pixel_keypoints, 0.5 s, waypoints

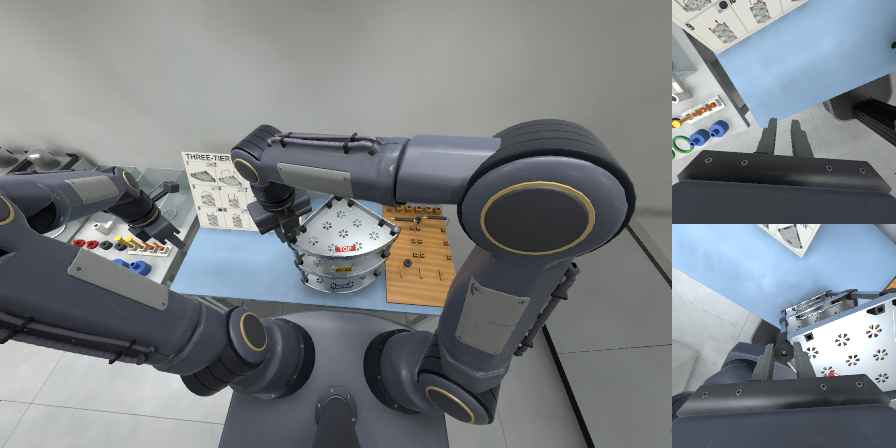R -108 22 518, 0 55 84, 85 -44 29, 26. L -446 50 629, 0 55 84, 82 48 -31, 20. Base. Camera 784, 0 -55 -84

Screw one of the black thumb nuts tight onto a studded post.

R441463499450509518455516480 L311489500345531500337520500 B500500500
